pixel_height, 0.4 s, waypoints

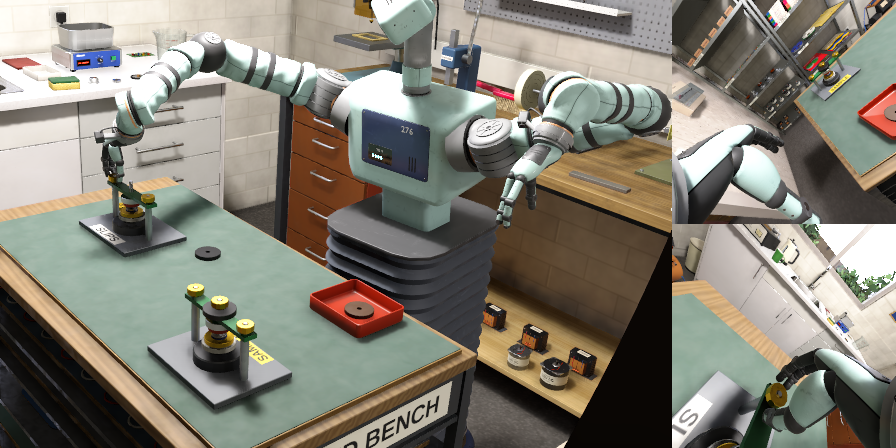R -436 641 1668, 0 100 0, -56 0 83, 34, tips 11 17 104, 20 64 105, 5 63 106. L 333 486 1224, 0 100 0, 65 0 76, 81, tips 13 10 103, 18 -89 104, 3 -90 105. Camera 767, 3 40 92, 100 -7 0

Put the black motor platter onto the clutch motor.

R114172132500499500502t502497500i500501500m500502499 L517211281500500500500
